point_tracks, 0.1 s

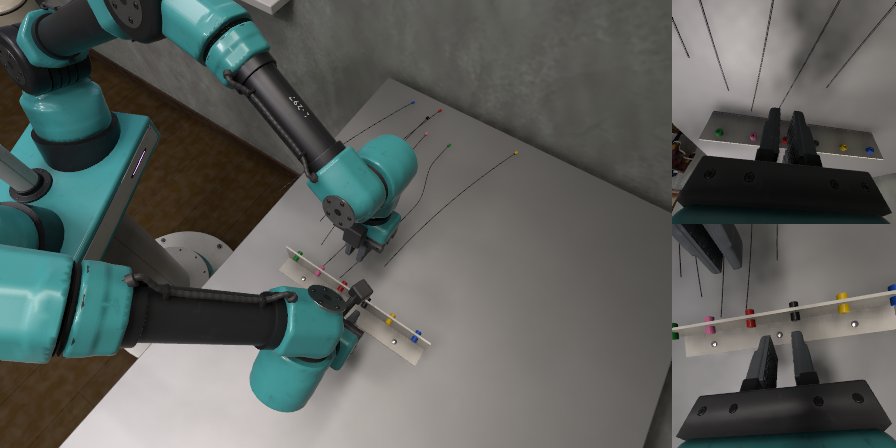R 13 157 669, 38 -12 92, 82 51 -27, 20. L 41 42 711, -13 64 76, 82 50 -28, 13. Camera 1564, -2 -45 -89
0: (312.0, 344.2, 0.559)
1: (332.7, 309.0, 0.675)
2: (352.3, 322.6, 0.664)
10: (371.4, 201.3, 0.620)
11: (365.5, 251.3, 0.706)
12: (350.4, 241.9, 0.716)

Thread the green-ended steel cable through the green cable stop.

0: (312.0, 344.2, 0.559)
1: (332.8, 308.9, 0.675)
2: (352.4, 322.5, 0.664)
10: (369.2, 207.5, 0.622)
11: (365.4, 253.7, 0.713)
12: (351.1, 243.6, 0.723)
